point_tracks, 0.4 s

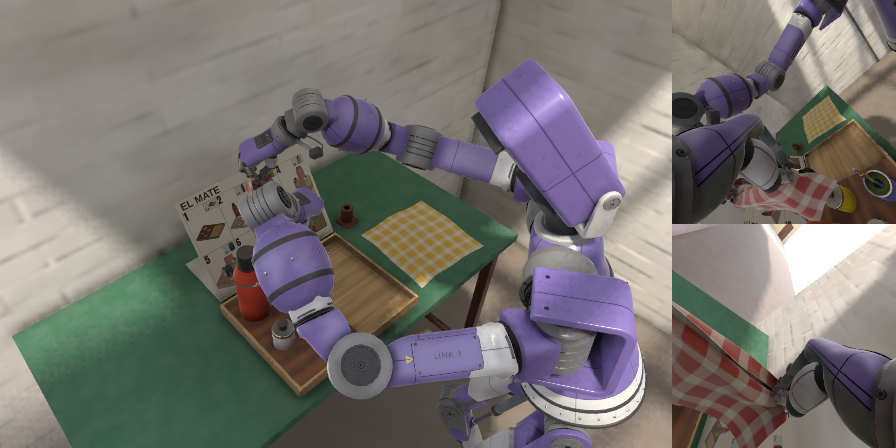R -181 -105 1190, -17 49 85, -95 16 -28, 0, tips 16 40 122, 22 47 124, 4 48 126, -13 47 122. L -68 13 1063, -16 49 86, -62 63 -47, 0, tips 14 -37 123, 21 -48 125, 4 -46 125, -13 -47 122. Base. Camera 1154, 0 -73 -68
0: (257.8, 144.1, 1.088)
1: (259.9, 176.3, 1.193)
2: (251.2, 177.4, 1.187)
3: (0.016, 0.040, 0.122)
4: (0.022, 0.047, 0.124)
5: (0.004, 0.048, 0.126)
6: (-0.013, 0.047, 0.122)
10: (308.4, 197.7, 0.960)
11: (298.6, 232.3, 1.058)
12: (305.0, 226.1, 1.068)
13: (0.014, -0.037, 0.123)
14: (0.021, -0.048, 0.125)
15: (0.004, -0.046, 0.125)
16: (-0.013, -0.047, 0.122)
base: (0.000, 0.000, 0.000)

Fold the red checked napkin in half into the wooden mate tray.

0: (258.1, 143.9, 1.088)
1: (260.1, 176.0, 1.193)
2: (251.4, 177.2, 1.188)
3: (0.020, 0.069, 0.107)
4: (0.018, 0.027, 0.114)
5: (0.005, 0.037, 0.119)
6: (-0.013, 0.048, 0.122)
10: (308.8, 197.5, 0.960)
11: (298.9, 232.2, 1.058)
12: (305.4, 225.8, 1.068)
13: (0.020, -0.070, 0.106)
14: (0.018, -0.027, 0.114)
15: (0.005, -0.036, 0.119)
base: (-0.013, -0.065, 0.000)
